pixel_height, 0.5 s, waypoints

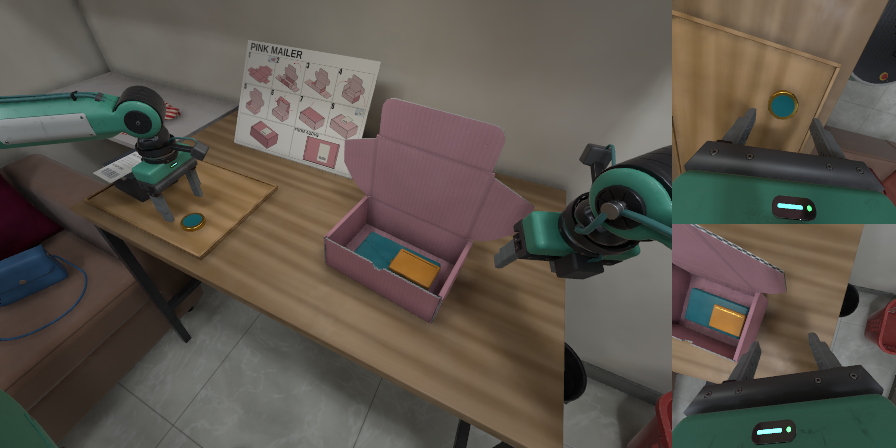R 287 366 293, 3 93 37, 100 1 -9, 71. L -338 451 526, 1 100 0, -39 0 -92, 80. Base. Camera 523, 0 70 71, 100 0 0

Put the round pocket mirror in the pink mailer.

R528261156500500500500 L192220018500500500496 B500500500
